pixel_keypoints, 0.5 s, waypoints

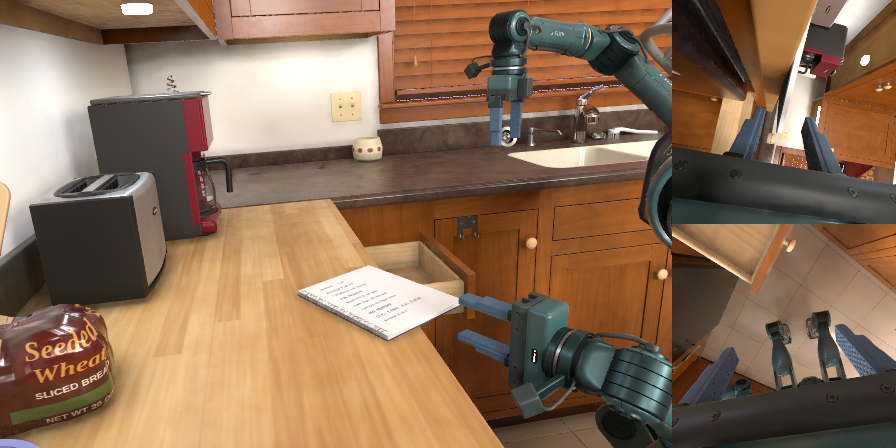R 349 -181 1064, 6 96 28, 58 -26 77, 110. L 178 126 687, -64 -18 74, -5 -96 -28, 42. Camera 1243, -6 -96 -28

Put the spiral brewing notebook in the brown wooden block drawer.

R670277500 L686671545608601544608650537
